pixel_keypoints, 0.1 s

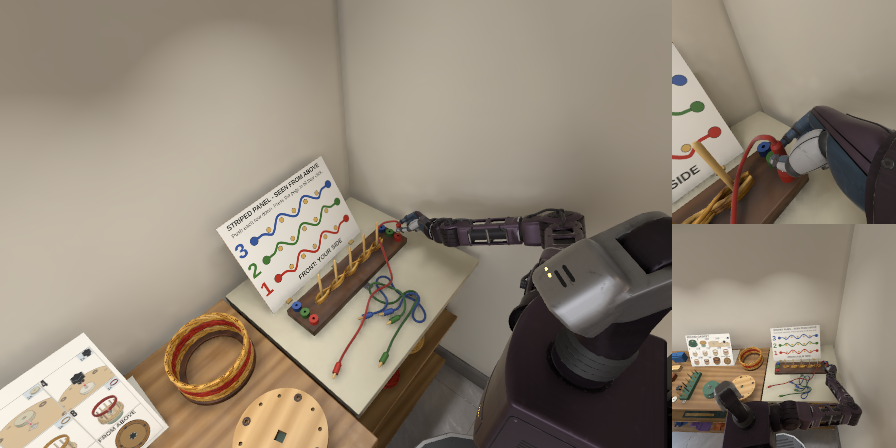R 204 10 1174, -74 34 58, 21 -71 68, 3, tips 13 28 104, 13 52 105, 6 37 55, -8 36 49, -18 34 44. Base. Camera 908, -8 -73 -68

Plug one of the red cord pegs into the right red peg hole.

R594485505561507507562502502t502511497i502489496m500501499r500500498l501501499 B500500500
